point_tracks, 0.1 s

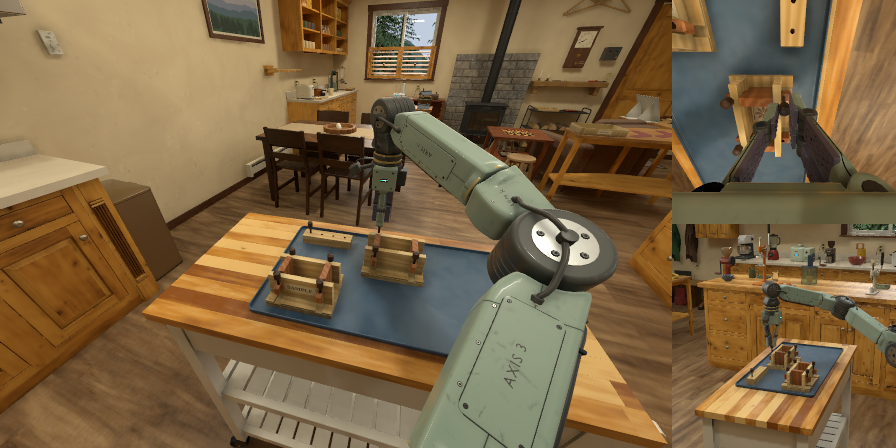R 115 -17 637, 0 84 55, 25 -53 81, 13. Base. Camera 1370, 0 -84 -54
0: (384.7, 172.7, 0.572)
1: (378.9, 219.9, 0.624)
2: (380.1, 213.5, 0.650)
base: (0.000, 0.000, 0.000)

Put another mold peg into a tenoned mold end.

0: (384.1, 177.8, 0.578)
1: (378.5, 223.6, 0.633)
2: (379.5, 218.0, 0.655)
